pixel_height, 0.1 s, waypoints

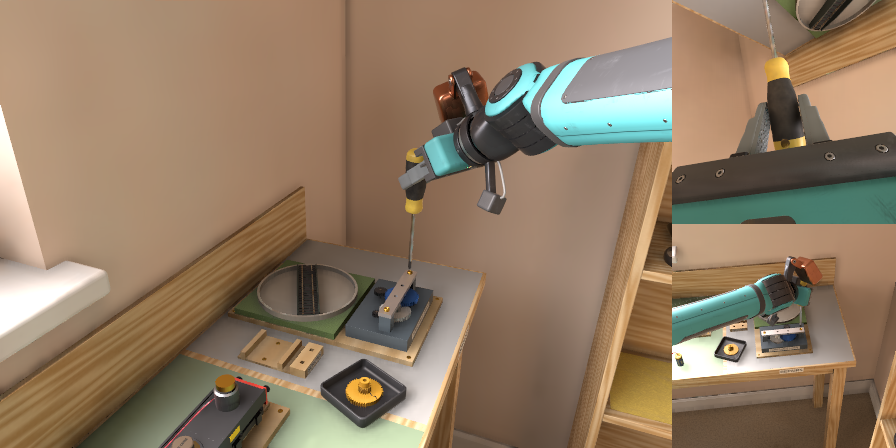R 121 264 744, -47 60 65, -81 0 -58, 33. Camera 494, 0 42 91, 100 1 0

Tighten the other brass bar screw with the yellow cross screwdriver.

R417178228500500500467
